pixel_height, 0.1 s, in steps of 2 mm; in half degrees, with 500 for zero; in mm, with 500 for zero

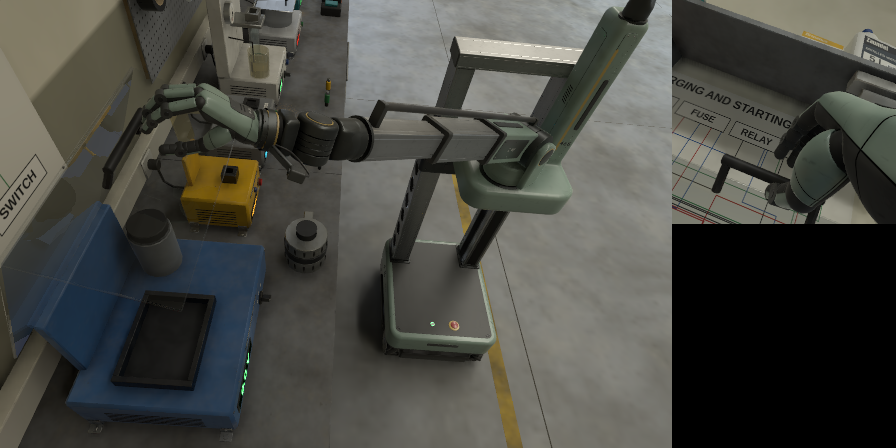R -219 387 467, -91 31 -29, -33 -95 1, 27, tips 15 26 124, 21 68 126, 4 68 126, -12 68 121. Camera 1922, 6 77 64, 100 -8 0

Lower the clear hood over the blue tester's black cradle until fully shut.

R130135766500500499497t500502500i500497500m500498500r500499500
